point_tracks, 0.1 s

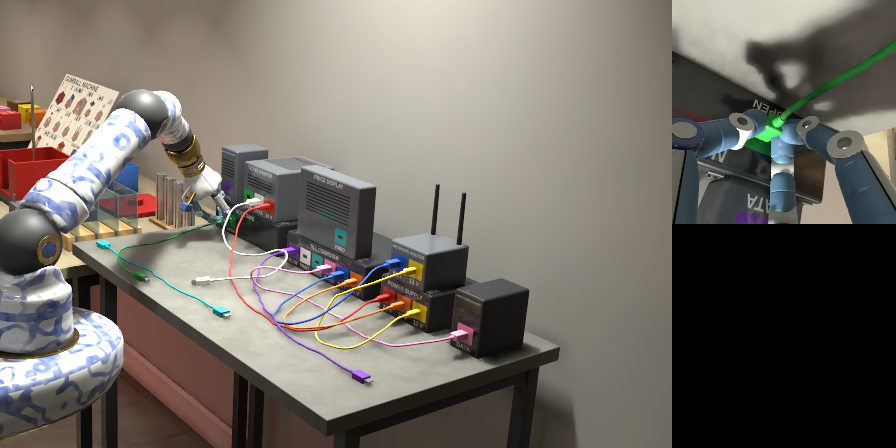R -273 -14 2170, 32 73 61, -66 -29 69, 5, tips 0 -22 144, 3 2 145, -6 2 146. Base. Camera 653, 6 -96 -28
0: (198.4, 178.4, 2.097)
1: (222.2, 218.4, 2.161)
2: (216.1, 215.3, 2.178)
3: (0.000, -0.022, 0.144)
4: (0.003, 0.002, 0.145)
5: (-0.006, 0.002, 0.146)
base: (0.000, 0.000, 0.000)

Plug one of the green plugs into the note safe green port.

0: (202.9, 179.2, 2.102)
1: (232.1, 221.6, 2.151)
2: (215.3, 213.3, 2.199)
3: (0.000, 0.014, 0.120)
4: (-0.037, -0.021, 0.095)
5: (0.036, -0.021, 0.093)
